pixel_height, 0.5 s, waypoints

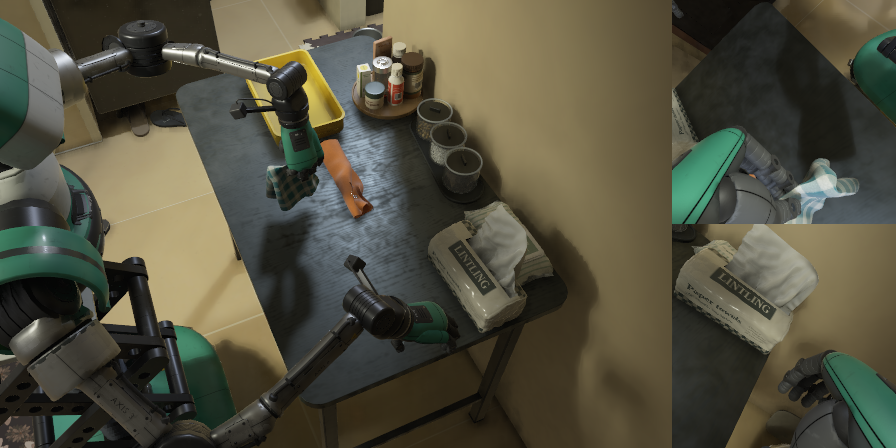R 124 1005 522, 1 100 0, 93 -1 37, 56, tips 15 12 124, 21 82 126, 4 82 125, -13 82 122, -28 85 109. L -114 976 909, -14 91 40, -34 -42 84, 1, tips 14 -35 125, 21 -50 126, 4 -51 126, -12 -47 122, -28 -49 109. Base. Camera 1127, -2 79 61, 100 2 0

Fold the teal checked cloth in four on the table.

R418339122500500500499t500500500i500499500l500500500 L290166151501500501499t502481493i499510495m500506497r500500500l500500500 B500500500
